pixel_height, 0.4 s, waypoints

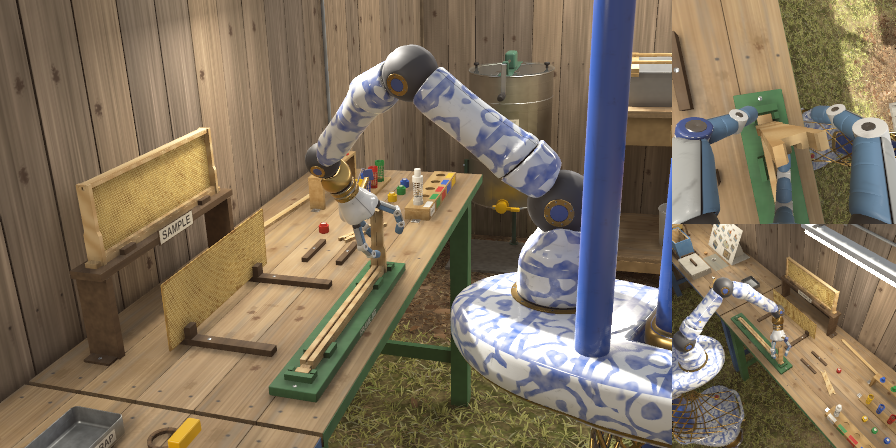R 65 622 1579, 47 83 30, 53 1 -85, 68, tips 0 -42 145, 36 21 144, -37 21 144. Base. Camera 726, -2 35 94, 100 6 0

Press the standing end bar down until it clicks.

R379238103489526522501t500500500i499499500m501499500
